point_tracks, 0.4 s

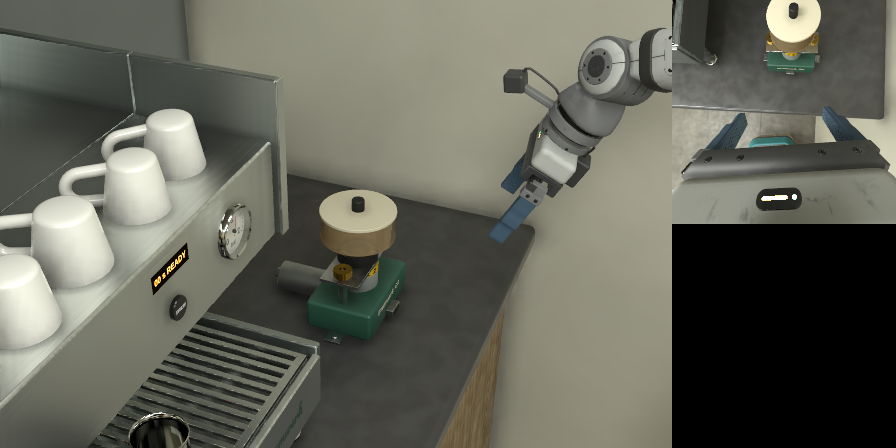R 214 -22 1225, -46 67 59, 27 -53 81, 110. Base. Camera 864, 0 -84 -54
0: (562.8, 136.6, 1.155)
1: (498.9, 233.1, 1.173)
2: (511.9, 180.0, 1.278)
base: (0.000, 0.000, 0.000)

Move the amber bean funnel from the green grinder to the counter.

0: (546.2, 150.1, 1.141)
1: (473.5, 241.9, 1.158)
2: (488.5, 187.2, 1.263)
